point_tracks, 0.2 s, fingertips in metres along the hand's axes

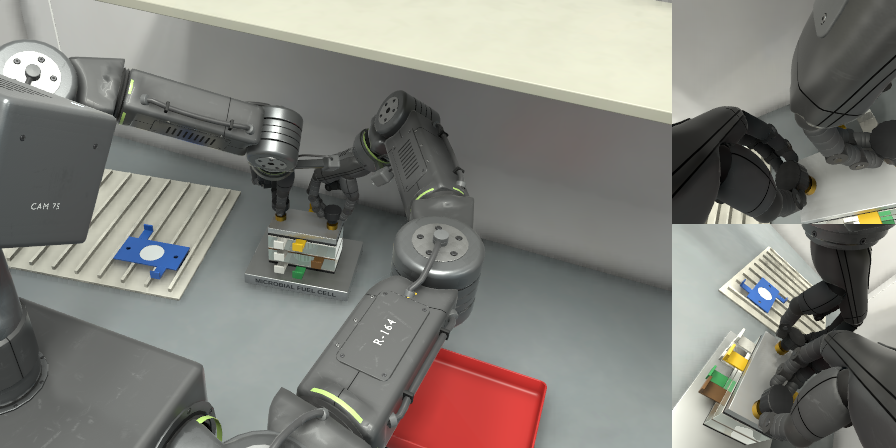R -6 -20 1073, -5 79 62, -94 -25 25, 21, tips 13 21 104, 20 55 105, 5 55 105, -8 35 47, -18 35 43. L -86 -35 1084, -4 78 63, 12 63 -77, 21, tips 11 -22 104, 20 -55 105, 5 -55 105, -9 -35 47, -18 -35 43. Base. Camera 1575, 4 -78 -62
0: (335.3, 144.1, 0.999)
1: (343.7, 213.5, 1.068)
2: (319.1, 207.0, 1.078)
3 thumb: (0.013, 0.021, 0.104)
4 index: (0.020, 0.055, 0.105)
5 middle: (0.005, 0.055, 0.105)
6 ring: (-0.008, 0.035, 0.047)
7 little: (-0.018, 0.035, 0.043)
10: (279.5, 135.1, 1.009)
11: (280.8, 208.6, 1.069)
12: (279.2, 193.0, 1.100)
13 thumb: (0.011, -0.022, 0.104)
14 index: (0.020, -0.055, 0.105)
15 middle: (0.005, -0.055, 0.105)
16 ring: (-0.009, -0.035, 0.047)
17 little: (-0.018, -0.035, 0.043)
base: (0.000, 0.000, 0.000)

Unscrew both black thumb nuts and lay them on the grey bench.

0: (334.9, 143.6, 0.999)
1: (343.0, 214.4, 1.065)
2: (320.1, 205.4, 1.081)
3 thumb: (0.013, 0.020, 0.104)
4 index: (0.020, 0.056, 0.105)
5 middle: (0.005, 0.056, 0.105)
6 ring: (-0.008, 0.035, 0.048)
10: (280.8, 135.1, 1.011)
11: (279.4, 208.7, 1.069)
12: (282.3, 193.4, 1.101)
13 thumb: (0.011, -0.021, 0.104)
14 index: (0.020, -0.056, 0.105)
15 middle: (0.005, -0.056, 0.105)
16 ring: (-0.009, -0.036, 0.047)
17 little: (-0.018, -0.035, 0.042)
